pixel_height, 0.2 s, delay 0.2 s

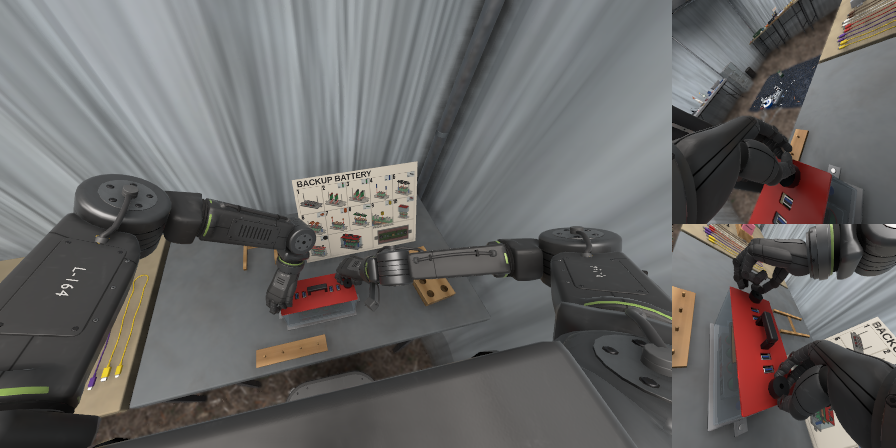R 36 612 263, 1 100 0, -84 0 55, 12, tips 2 29 102, 20 54 105, 3 52 104, -8 34 48, -18 35 43. L -141 610 219, 0 100 0, 43 0 90, 5, tips 17 -43 95, 20 -60 105, 5 -60 105, -8 -33 56, -18 -33 50. Base. Camera 753, 0 79 61, 100 0 0

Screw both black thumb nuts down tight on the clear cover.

R348282141500542501489t511513496i498494498m502493497r499501499l500500500 L285295141501500500544t486544507i500500500m500500500r500500500l500500500 B500500500
